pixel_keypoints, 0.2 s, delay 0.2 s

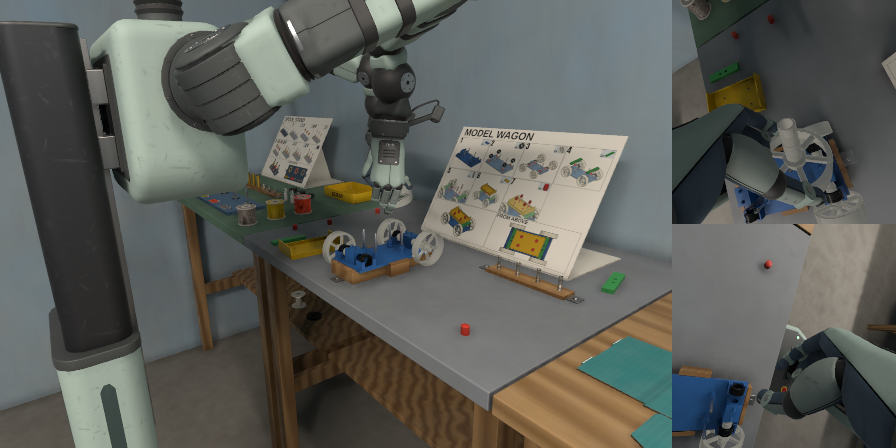R 91 -42 804, -5 61 79, -5 79 -61, 17, tips 13 19 104, 13 60 105, 6 36 62, -9 34 55. L 128 -69 1015, 53 85 7, 67 -36 -64, 49, tips 13 3 105, 13 -80 107, 5 -37 53, -8 -36 47. Base. Camera 374, -4 -96 -28

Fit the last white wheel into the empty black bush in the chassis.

R603372480592444478601468470t500499500i500500500m500500500r500500500 L529392451569453445549473425t500476501i500517502m500500500r500500500 B500500500
